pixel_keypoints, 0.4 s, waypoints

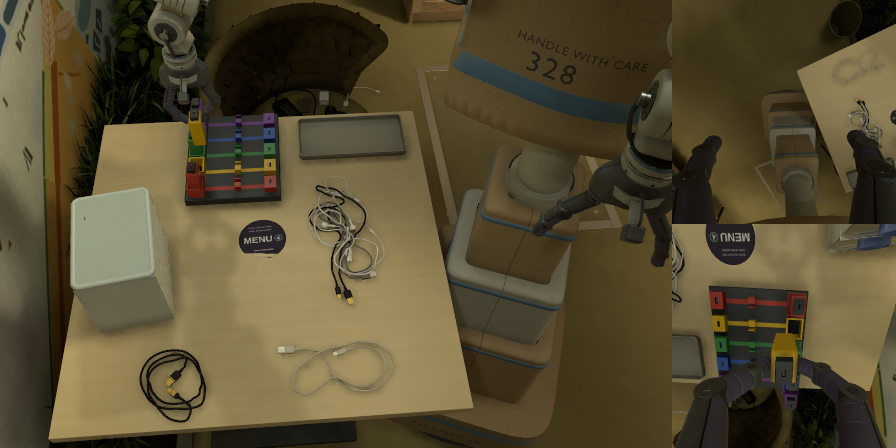R -286 -217 1285, -1 57 82, -100 7 -6, 20, tips 0 -19 145, 0 18 146. L 334 24 802, -1 57 82, -95 -26 16, 126, tips 0 75 146, 0 -74 147. Base. Camera 1124, 1 -57 -82

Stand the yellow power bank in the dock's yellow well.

R342307530359369527346370528t500516494i500477490 L798439500
